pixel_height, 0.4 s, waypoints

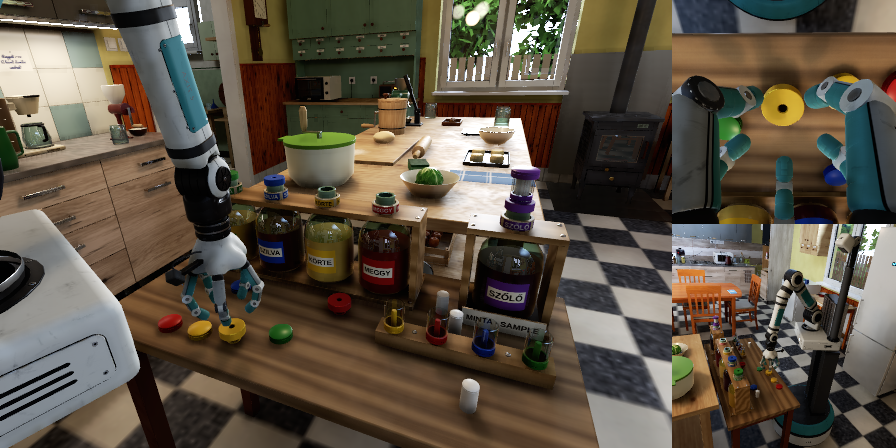R -222 409 571, 0 100 0, -21 0 98, 68, tips 0 -42 146, 40 -13 147, 25 34 147, -24 34 146, -40 -13 146. Base. Camera 491, -1 40 92, 100 3 0

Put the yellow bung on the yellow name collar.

R227305080500500500498t500501500i498500500m499498500r500500500l501501500 B500500500
